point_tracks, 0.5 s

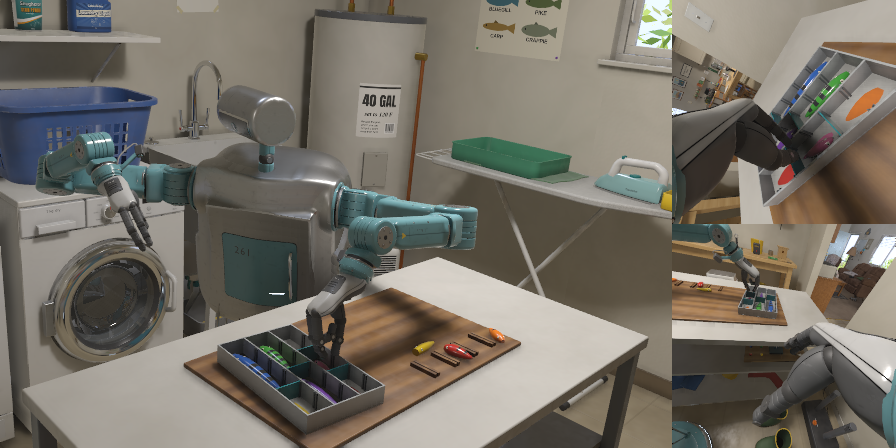R -416 21 1543, 39 83 40, 27 32 -91, 96, tips 15 -12 123, 21 106 124, 4 106 125. L -12 227 1271, 6 99 16, 76 -14 64, 2, tips 15 -34 125, 16 -59 125, 6 -44 74. Base. Camera 674, 7 -95 -31
0: (115.9, 185.6, 1.495)
1: (143.5, 224.0, 1.596)
2: (144.7, 241.5, 1.490)
3: (0.015, -0.012, 0.123)
4: (0.021, 0.106, 0.124)
5: (0.004, 0.106, 0.125)
10: (324.2, 284.2, 1.252)
11: (332.7, 347.6, 1.278)
12: (323.4, 350.8, 1.264)
13: (0.015, -0.034, 0.125)
14: (0.016, -0.059, 0.125)
15: (0.006, -0.044, 0.074)
base: (0.000, 0.000, 0.000)

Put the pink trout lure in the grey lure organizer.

0: (115.8, 185.7, 1.495)
1: (143.4, 224.0, 1.596)
2: (144.7, 241.6, 1.490)
10: (317.0, 279.2, 1.237)
11: (325.7, 343.5, 1.263)
12: (316.2, 346.6, 1.249)
